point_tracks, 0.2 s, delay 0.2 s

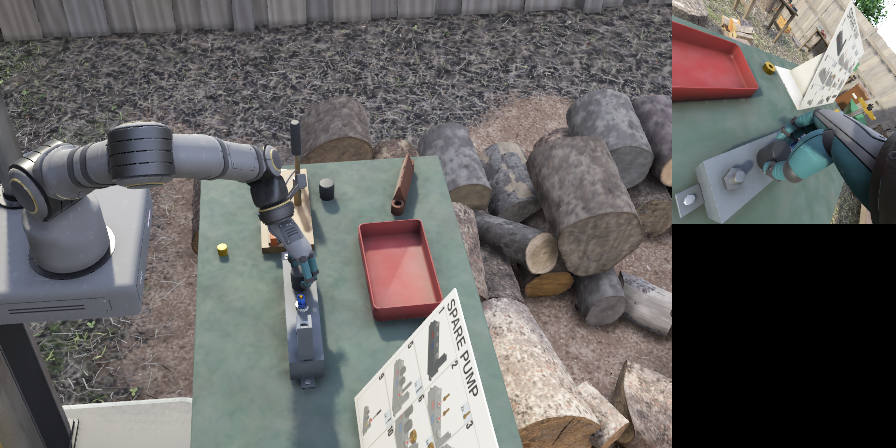R -65 90 1528, 1 73 69, 54 58 -62, 32, tips 14 17 105, 20 61 105, 5 62 105. Base. Camera 1194, -1 -73 -68
0: (297.1, 224.7, 1.446)
1: (292.4, 263.7, 1.544)
2: (306.8, 281.0, 1.513)
3: (0.014, 0.017, 0.105)
4: (0.020, 0.061, 0.105)
5: (0.005, 0.062, 0.105)
base: (0.000, 0.000, 0.000)

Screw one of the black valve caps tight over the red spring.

0: (296.2, 224.2, 1.445)
1: (285.1, 269.4, 1.532)
2: (312.1, 274.2, 1.523)
3: (0.014, 0.018, 0.105)
5: (0.006, 0.061, 0.105)
